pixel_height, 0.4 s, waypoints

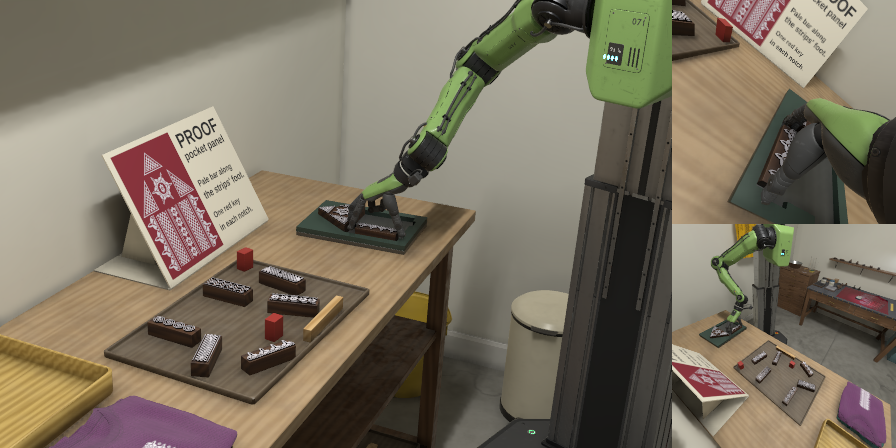R 120 815 1936, 1 100 1, -93 1 35, 96, tips 15 -13 123, 23 106 124, 6 106 125, -10 42 61. Base. Camera 854, 1 39 92, 100 -3 0

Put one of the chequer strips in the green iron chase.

R376221054500500501500t500501500i500500500m500499500r500499505 B500500500
